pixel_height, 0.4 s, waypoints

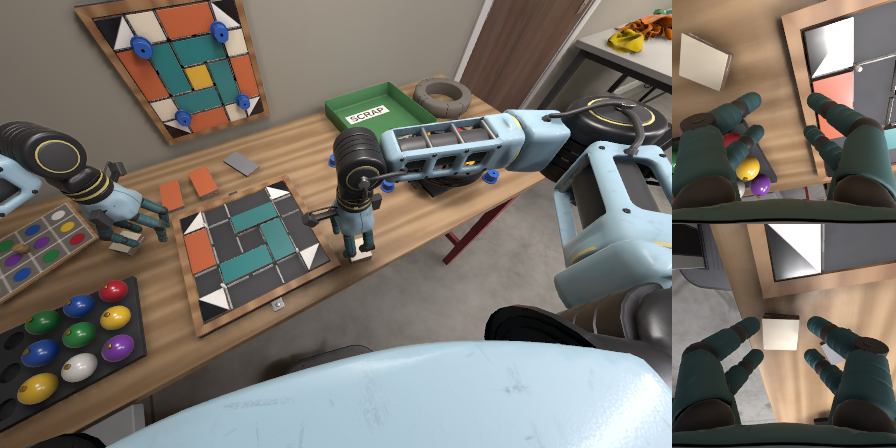R 29 453 253, -1 100 1, -35 -1 94, 42, tips 19 -29 131, 19 29 131, -19 29 131, -19 -30 131. L -403 446 263, 1 100 -1, 98 -1 22, 41, tips 19 29 131, 19 -29 131, -19 -29 131, -19 29 131. Base. Head -14 57. Camera 532, 0 84 54, 100 0 0

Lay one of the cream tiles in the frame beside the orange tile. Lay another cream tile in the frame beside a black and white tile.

R360237072500506499501t500499500i500500500m500501500r500500500 L107231070501548501500t500500500i500500500m500500500r500501500 B500500500 E501500
